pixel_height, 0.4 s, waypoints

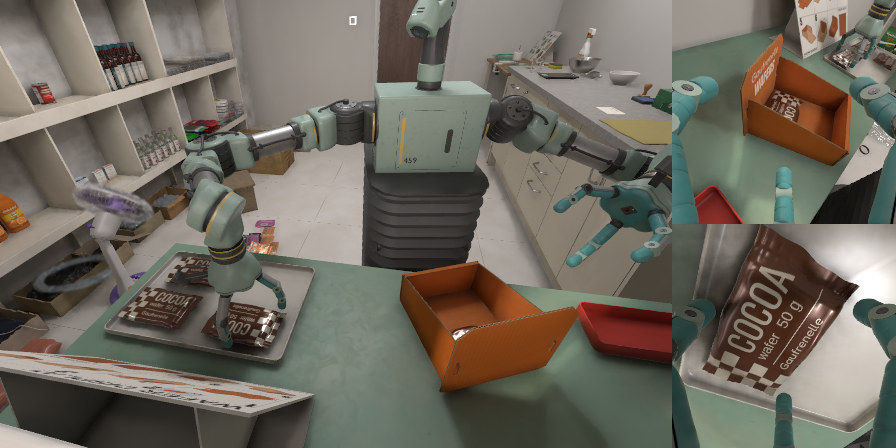R -196 496 423, 0 100 0, 26 0 96, 125, tips 0 -70 147, 61 35 147, -61 35 147. L 406 322 408, -84 34 -43, -54 -62 57, 119, tips 0 68 147, 59 -34 147, -58 -34 147. Base. Camera 527, -2 56 83, 100 3 0

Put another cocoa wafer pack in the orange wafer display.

R246314019500500500501i500500500m500500500 L589239205500500500499t500500499i500500500m500500501 B500500500
